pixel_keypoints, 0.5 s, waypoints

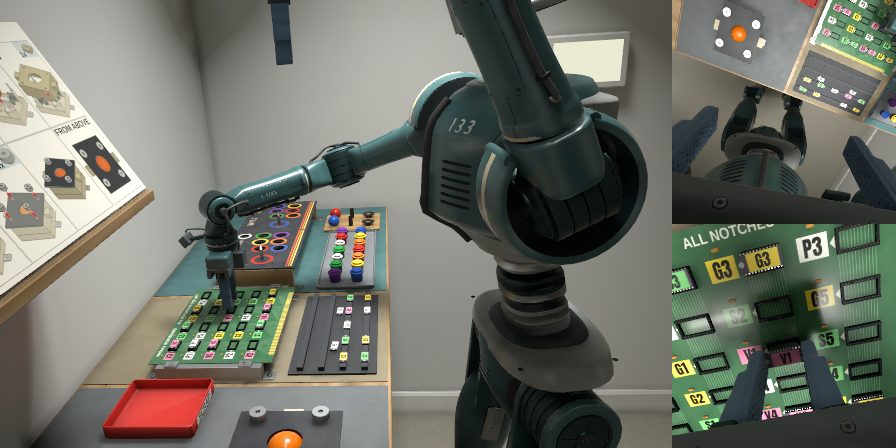R -230 162 1252, 6 94 34, 7 -34 94, 31. L -71 -236 794, 7 94 34, -7 -34 94, 110. Base. Camera 1482, -7 -94 -34

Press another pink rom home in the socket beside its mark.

R387546506393628512396616500 L439119500 B500500500
